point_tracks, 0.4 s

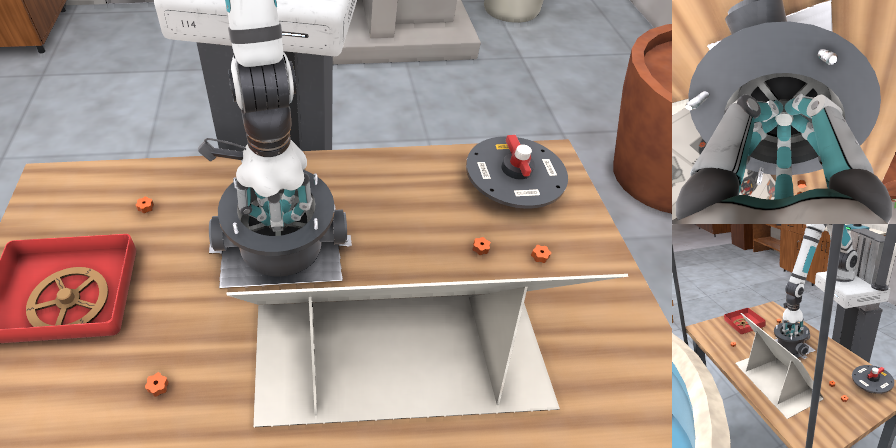R -95 -15 859, -1 65 76, 91 -31 27, 16, tips 0 -16 146, 16 -6 146, 10 13 146, -9 13 146, -15 -5 146. Camera 724, 1 -65 -76
0: (270.1, 158.2, 0.768)
1: (265.8, 216.9, 0.854)
2: (286.8, 210.2, 0.864)
3: (0.000, -0.016, 0.146)
4: (0.016, -0.006, 0.146)
5: (0.010, 0.013, 0.146)
6: (-0.009, 0.013, 0.146)
7: (-0.015, -0.005, 0.146)

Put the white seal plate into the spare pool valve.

0: (270.1, 158.2, 0.768)
1: (263.8, 217.6, 0.853)
2: (288.8, 209.6, 0.865)
3: (0.000, -0.021, 0.146)
4: (0.020, -0.007, 0.146)
5: (0.013, 0.017, 0.146)
6: (-0.012, 0.017, 0.145)
7: (-0.020, -0.006, 0.146)
